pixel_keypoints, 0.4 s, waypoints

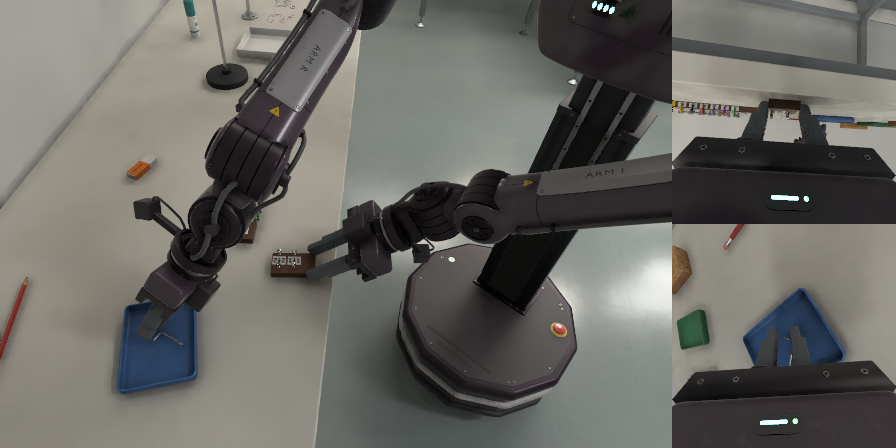R -253 139 608, -57 72 39, 21 -33 92, 15. L -31 58 698, -83 37 41, 0 75 -66, 39. Camera 583, 2 -66 -75

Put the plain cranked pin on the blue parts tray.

R354555492308655493323634493 L544512500479585489480524510
